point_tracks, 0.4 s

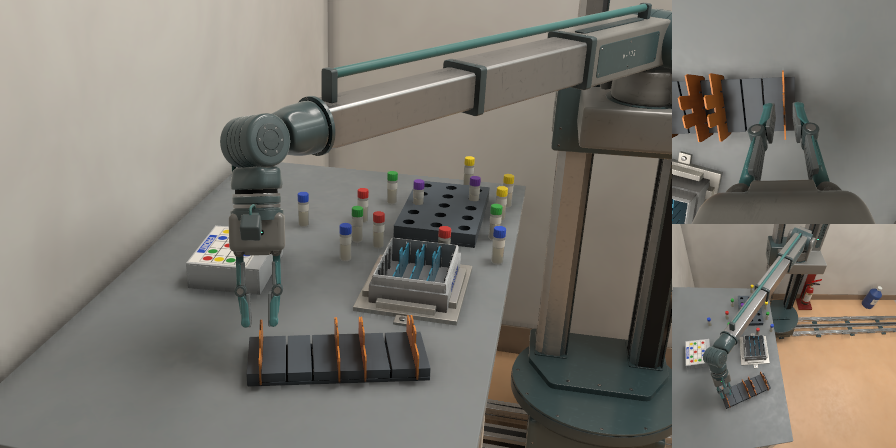R -101 119 1080, 2 100 4, -100 3 -5, 22. Base. Camera 635, 0 -91 -41
0: (256.2, 222.6, 1.075)
1: (274.6, 312.9, 1.081)
2: (242.7, 313.8, 1.079)
base: (0.000, 0.000, 0.000)

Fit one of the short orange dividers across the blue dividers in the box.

0: (256.6, 234.2, 1.082)
1: (274.9, 323.9, 1.088)
2: (243.2, 324.9, 1.086)
